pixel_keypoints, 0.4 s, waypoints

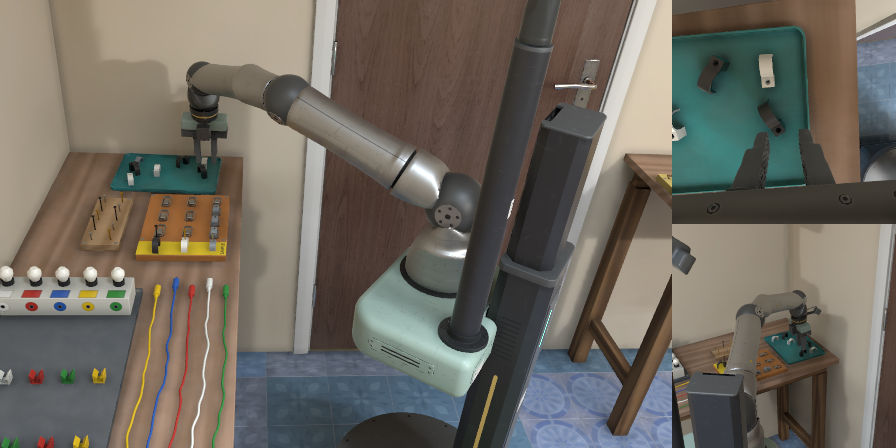R -334 -170 1722, -8 79 61, 100 3 9, 27. Base. Camera 866, 8 -84 -53

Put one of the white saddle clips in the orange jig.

R365341518359392528377393527 B500500500
